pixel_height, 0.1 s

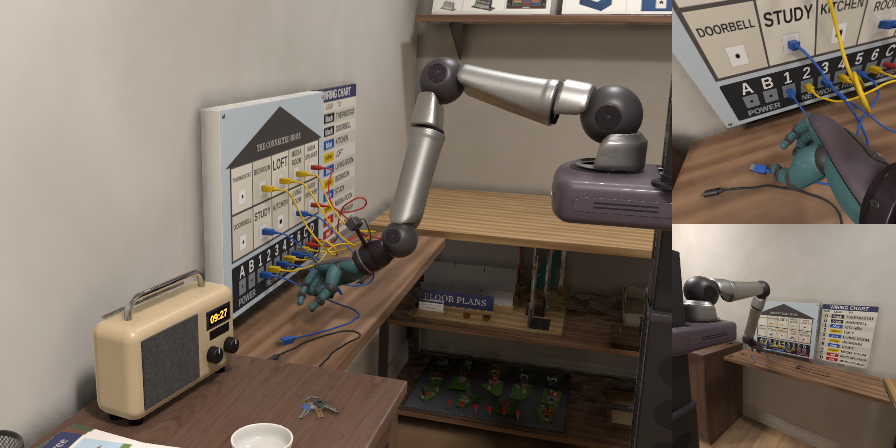R -54 547 1547, -55 72 -42, -60 1 80, 14, tips 15 26 124, 15 67 125, 6 43 74, -10 40 66, -21 39 59. Base. Camera 624, 0 24 97, 100 -1 0

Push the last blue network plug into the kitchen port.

R305309062501493500501t500501500i500500500m500500500r500500499l500500500
